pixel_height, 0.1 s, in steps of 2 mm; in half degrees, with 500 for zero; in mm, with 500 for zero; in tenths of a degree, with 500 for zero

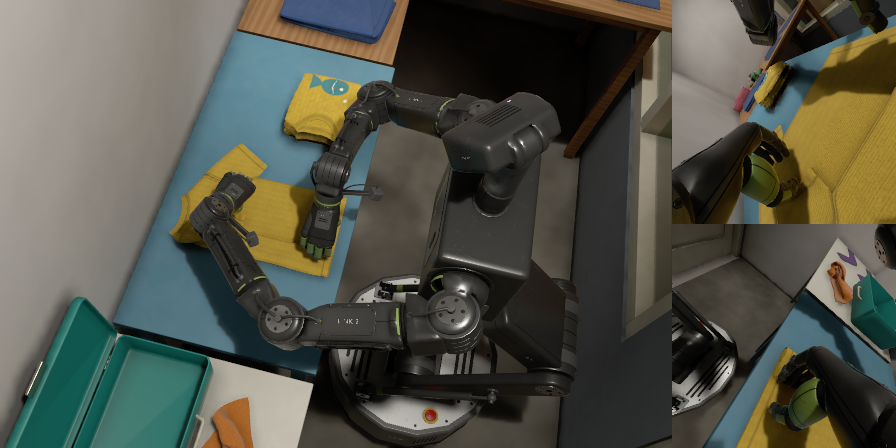R 80 1425 695, 6 98 20, -24 21 -95, 32, tips 15 23 124, 21 70 125, 4 70 125, -12 71 122, -28 72 109. L -137 1425 793, -14 95 29, -55 16 -82, 32, tips 15 -24 124, 21 -70 126, 4 -70 125, -12 -70 121, -28 -72 109. Base. Camera 2234, 6 89 46, 100 -7 0

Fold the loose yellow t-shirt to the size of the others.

R328236406500500501501t500500500i500500499m500501500r500500500l500500500 L240198406499497499499t500500500i500500500m500500500r500499501l500500500 B500500500
